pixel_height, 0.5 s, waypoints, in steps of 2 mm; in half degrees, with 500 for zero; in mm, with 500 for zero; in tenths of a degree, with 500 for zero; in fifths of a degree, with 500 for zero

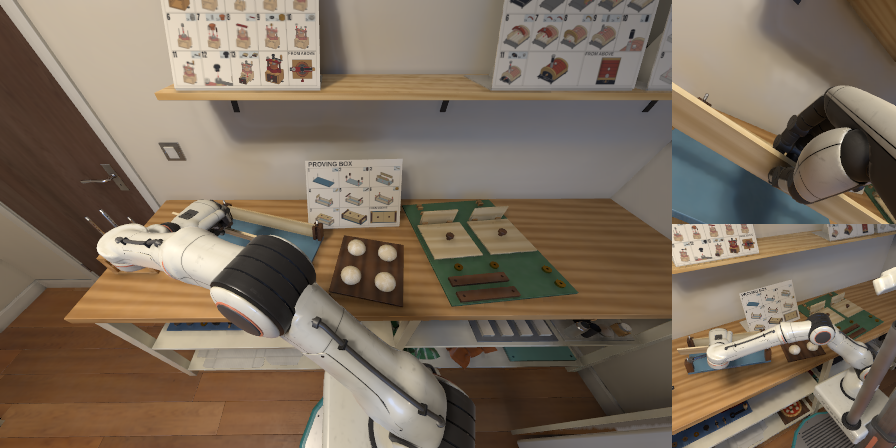R -391 546 543, 13 90 43, 30 -44 85, 3, tips 21 55 176, 34 79 178, 9 80 177, -14 60 80, -31 59 72. Base. Head 0 44. Camera 1614, 0 69 72, 100 0 0

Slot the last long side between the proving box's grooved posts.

R229230531501498498497t502517494i497490496m500492497r500500500l501500500 B500500500
